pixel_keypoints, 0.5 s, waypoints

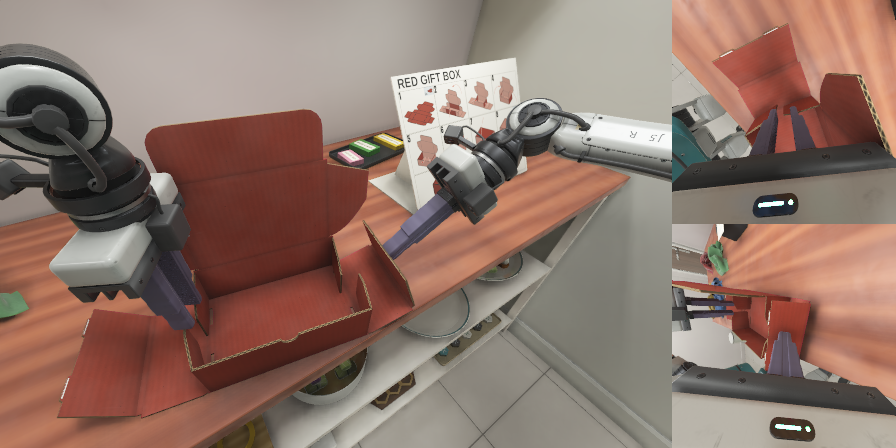R 91 40 441, -71 67 21, 61 44 66, 0. L -196 110 359, 0 74 67, -10 -66 74, 24. Base. Camera 394, 0 -77 -64

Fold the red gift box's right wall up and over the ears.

R618482568549531494564561576 L313543537357618515347658523 B500500500
